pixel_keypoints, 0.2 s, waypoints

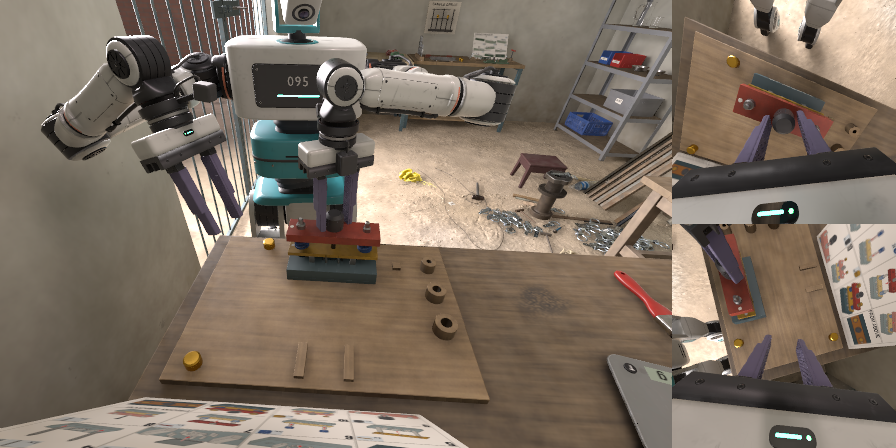R -198 -8 544, 30 85 43, -43 52 -74, 47. L -3 -8 624, -3 80 59, 88 -25 39, 48. Base. Camera 1390, 3 -80 -60

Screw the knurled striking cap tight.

R354396500 L500412500507482515487505484 B500500500
